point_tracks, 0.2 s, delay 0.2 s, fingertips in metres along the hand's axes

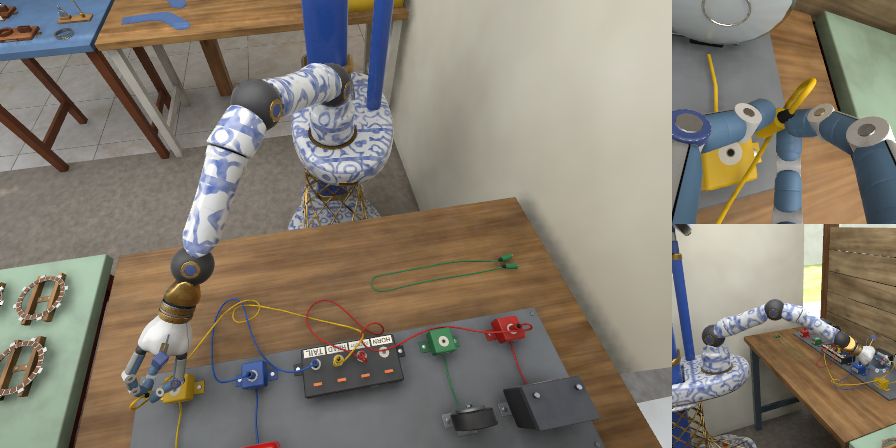R -350 312 567, -34 94 1, -93 -34 13, 6, tips 0 -15 145, 5 7 142, -6 8 144. Base. Camera 764, -2 -52 -85
0: (168.5, 330.2, 0.565)
1: (153.0, 393.2, 0.565)
2: (141.2, 387.6, 0.568)
3 thumb: (0.000, -0.015, 0.145)
4 index: (0.005, 0.007, 0.142)
5 middle: (-0.006, 0.008, 0.144)
base: (0.000, 0.000, 0.000)

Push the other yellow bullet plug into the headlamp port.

0: (174.3, 335.1, 0.564)
1: (159.4, 399.3, 0.562)
2: (144.1, 392.0, 0.566)
3 thumb: (0.000, 0.008, 0.132)
4 index: (-0.014, -0.008, 0.126)
5 middle: (0.016, -0.009, 0.124)
